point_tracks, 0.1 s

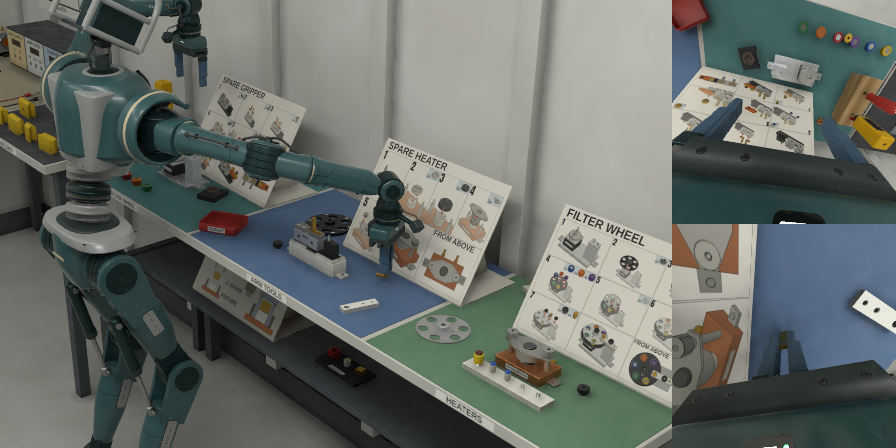R 121 103 2535, -1 91 42, -43 37 -82, 11. L -411 -417 2996, -1 91 42, -64 -33 70, 110. Base. Camera 1193, 1 -91 -42
0: (386.7, 220.4, 2.485)
1: (387.7, 263.2, 2.548)
2: (382.6, 268.4, 2.522)
10: (188.3, 34.8, 2.946)
11: (178.1, 71.1, 3.041)
12: (202.9, 81.7, 2.950)
base: (0.000, 0.000, 0.000)

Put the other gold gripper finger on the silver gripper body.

0: (387.0, 212.5, 2.478)
1: (387.0, 256.5, 2.536)
2: (383.7, 259.9, 2.519)
